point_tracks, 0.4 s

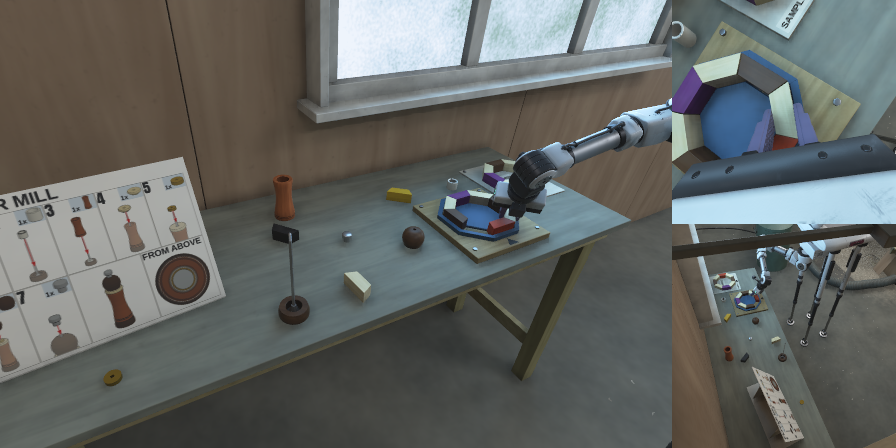R 457 -24 1059, 15 41 90, 95 19 -25, 27. Base. Camera 617, 2 -82 -57
0: (520.4, 191.7, 0.951)
1: (499.3, 212.1, 1.065)
2: (518.1, 215.4, 1.053)
base: (0.000, 0.000, 0.000)

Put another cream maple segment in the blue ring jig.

0: (520.3, 191.3, 0.952)
1: (495.3, 211.4, 1.067)
2: (522.2, 216.0, 1.050)
